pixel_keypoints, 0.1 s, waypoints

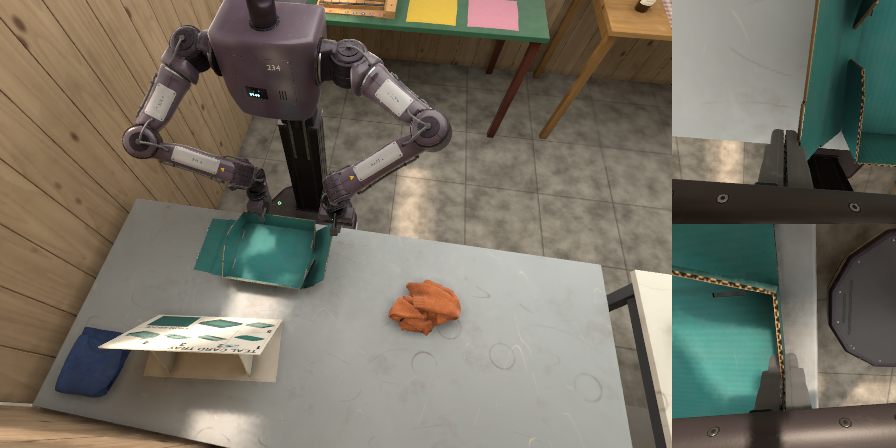R -275 -23 1376, 0 64 77, 17 -76 63, 2. L 4 16 1275, 3 47 88, -98 -14 10, 1. Base. Camera 1231, -3 -47 -88

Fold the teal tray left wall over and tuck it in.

R421456500424497495428483505 L505483507500508507509510506 B500500500
